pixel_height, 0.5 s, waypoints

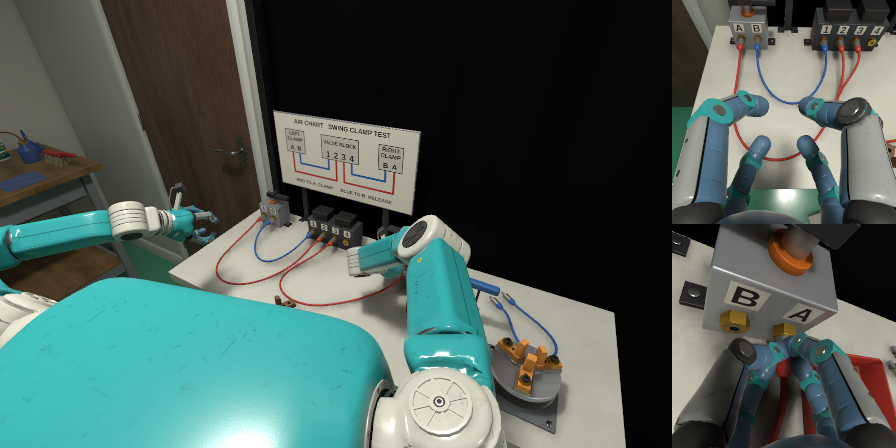R 183 668 779, 66 52 54, 55 15 -82, 4, tips 0 -2 120, 5 0 122, 0 15 122, -15 0 121. L -361 503 765, 44 55 71, 79 -61 -3, 37, tips 0 25 123, 25 0 123, 0 -25 123, -25 0 123. Base. Camera 719, -2 55 83, 100 4 0

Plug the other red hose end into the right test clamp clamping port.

R404262057500500500536t500477503i519500501m500514501r488500502 L207225217t500500500i500500500m500499500r500500500 B500500500
